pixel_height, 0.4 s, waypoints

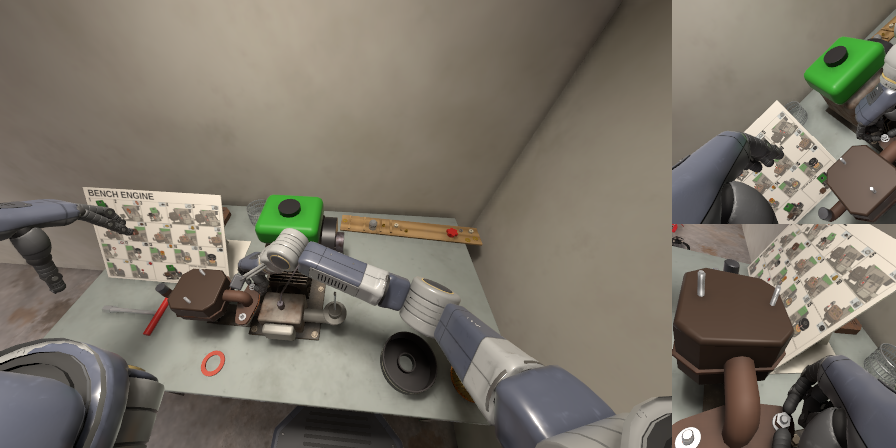R -226 570 291, -15 97 -20, -79 1 62, 6, tips 17 31 106, 18 61 107, 7 43 70, -9 40 63, -21 40 56. L -409 313 220, 0 100 0, -25 0 -97, 96, tips 15 12 123, 21 -106 124, 4 -106 125, -13 -107 122, -28 -104 102. Base. Head 5 47. Camera 675, 0 73 68, 100 0 0

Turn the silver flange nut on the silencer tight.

R252286107500431500494t501504500i500498500m500500504r500500503l500499503 L092254363500500499500 B500500500
